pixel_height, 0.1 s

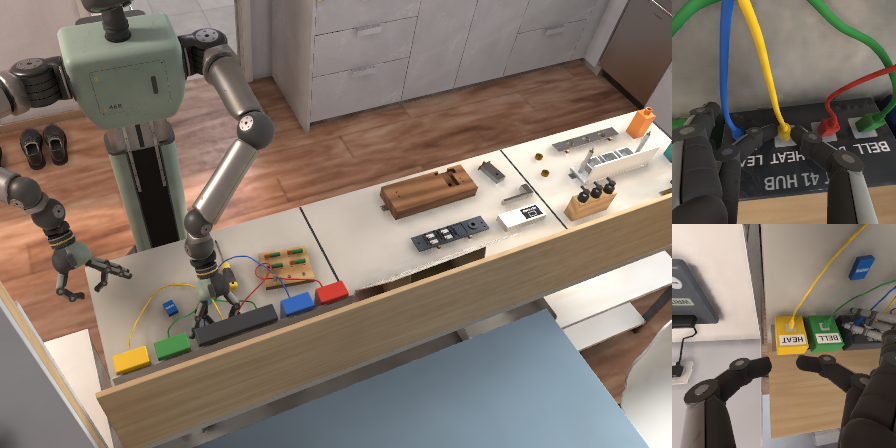R -529 1367 843, 37 80 -48, 83 -6 55, 25, tips 0 -22 129, 23 102 129, 0 20 131, -23 102 130. L -201 1502 853, 29 78 -55, 95 -14 29, 13, tips 0 16 143, 23 -78 145, 0 -14 146, -23 -88 141. Base. Camera 1558, 6 77 63, 100 -7 0

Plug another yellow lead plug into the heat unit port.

R090294191500500500499t500500500i500499501m500500500r500500500 L222320060500500500503t500501500i500500500m500499500r500501501
